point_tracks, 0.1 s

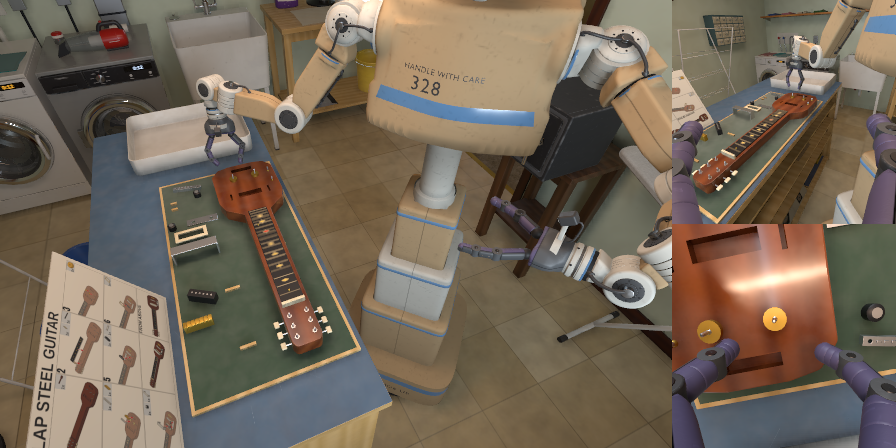R -361 -210 1284, 4 84 55, -99 12 -11, 60, tips 0 -44 146, 0 33 147. L 273 0 720, -79 -38 48, 60 -57 55, 126, tips 0 75 146, 0 -74 147. Base. Camera 888, -1 -70 -71
0: (218.4, 124.2, 1.218)
1: (238.0, 158.4, 1.288)
2: (213.5, 160.8, 1.279)
3: (0.000, -0.044, 0.146)
4: (0.000, 0.033, 0.147)
10: (550.3, 249.8, 0.663)
11: (496.7, 201.8, 0.761)
12: (465.4, 247.1, 0.680)
13: (0.000, 0.075, 0.146)
14: (0.000, -0.074, 0.147)
base: (0.000, 0.000, 0.000)

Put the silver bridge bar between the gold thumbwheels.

0: (215.5, 124.0, 1.223)
1: (230.7, 159.9, 1.283)
2: (212.1, 160.1, 1.283)
3: (0.000, -0.034, 0.146)
4: (0.000, 0.022, 0.147)
10: (550.2, 249.8, 0.663)
11: (496.6, 201.7, 0.761)
12: (465.4, 247.1, 0.680)
